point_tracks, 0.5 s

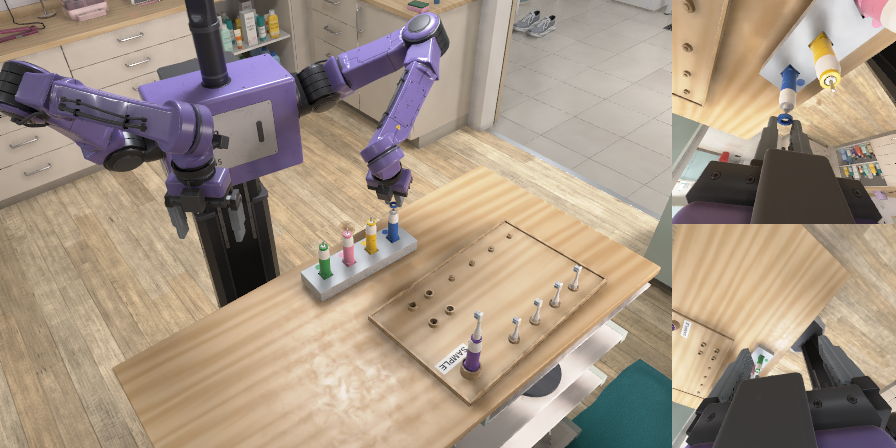R -221 11 981, 5 75 66, -99 -5 13, 94. L 143 -62 1352, 22 41 88, -92 -22 33, 20. Base. Camera 1004, -5 -76 -65
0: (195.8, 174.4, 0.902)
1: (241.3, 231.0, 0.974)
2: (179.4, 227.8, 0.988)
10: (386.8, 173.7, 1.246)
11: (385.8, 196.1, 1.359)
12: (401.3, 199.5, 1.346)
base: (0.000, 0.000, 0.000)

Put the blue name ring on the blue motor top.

0: (195.9, 174.4, 0.902)
1: (241.4, 231.0, 0.974)
2: (179.5, 227.8, 0.988)
10: (386.8, 181.3, 1.260)
11: (389.5, 203.7, 1.369)
12: (397.4, 205.4, 1.363)
